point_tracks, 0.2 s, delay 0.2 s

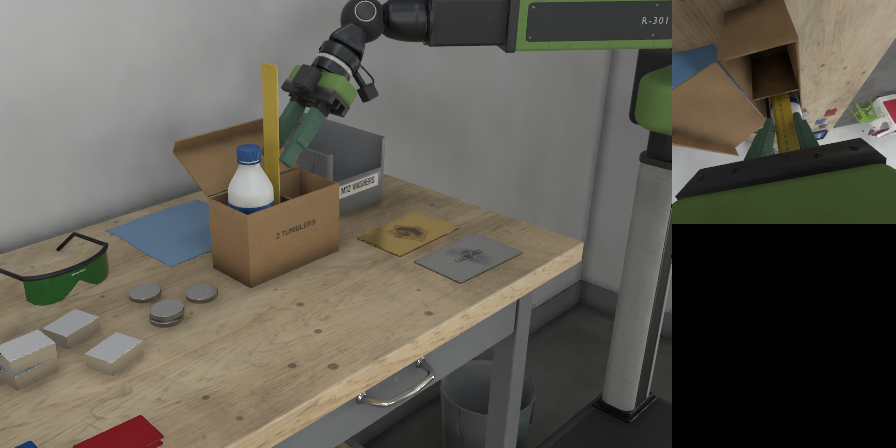R -87 -107 1246, -51 85 -16, 69 29 -66, 33. Camera 593, 0 -91 -41
0: (318.5, 89.1, 1.266)
1: (267.6, 149.3, 1.264)
2: (289.8, 157.3, 1.229)

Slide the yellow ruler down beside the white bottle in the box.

0: (318.6, 92.8, 1.268)
1: (274.4, 155.3, 1.256)
2: (283.0, 158.4, 1.242)
